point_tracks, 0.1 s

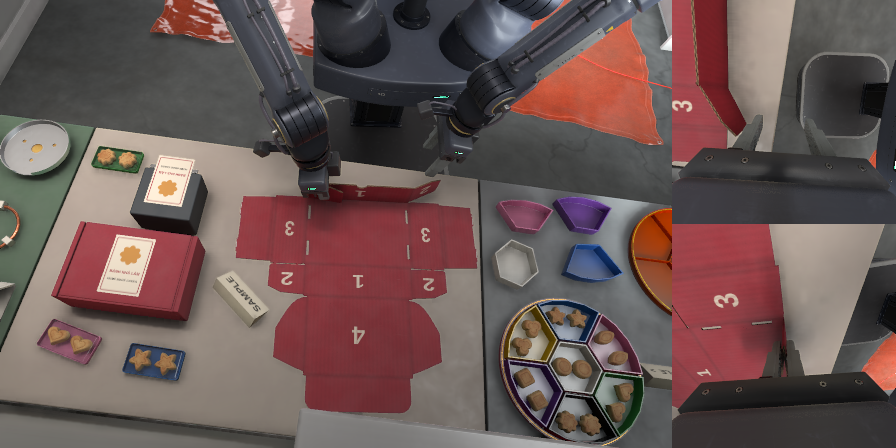R -25 -67 883, 14 43 89, 4 -90 43, 7. L 201 -141 936, -28 40 87, 4 -91 42, 60. Base. Camera 811, 7 -42 -90
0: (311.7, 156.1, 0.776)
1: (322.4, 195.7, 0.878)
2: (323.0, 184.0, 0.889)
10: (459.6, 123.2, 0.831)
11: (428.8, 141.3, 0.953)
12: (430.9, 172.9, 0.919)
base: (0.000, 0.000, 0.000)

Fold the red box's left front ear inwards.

0: (311.7, 156.7, 0.777)
1: (322.4, 194.5, 0.880)
2: (322.9, 185.8, 0.888)
10: (465.3, 135.4, 0.820)
11: (433.3, 152.2, 0.942)
12: (435.8, 184.6, 0.908)
